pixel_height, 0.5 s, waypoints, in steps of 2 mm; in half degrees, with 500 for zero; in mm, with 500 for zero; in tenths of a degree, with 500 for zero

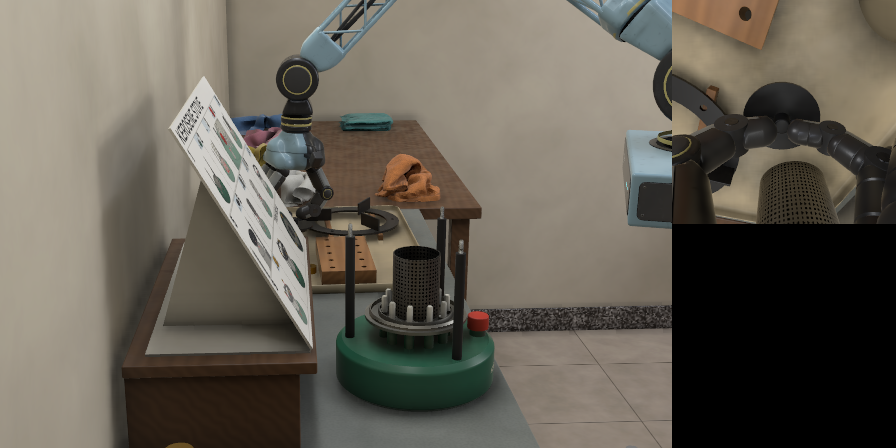R -85 511 1754, -4 100 -2, -91 -5 -42, 8, tips 0 -18 158, 30 108 170, 0 13 160, -30 111 168. Base. Camera 1369, 0 29 96, 100 0 0

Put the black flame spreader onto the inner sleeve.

R300159494500487499492t500504498i500493504m500495498r500493504 B500500500
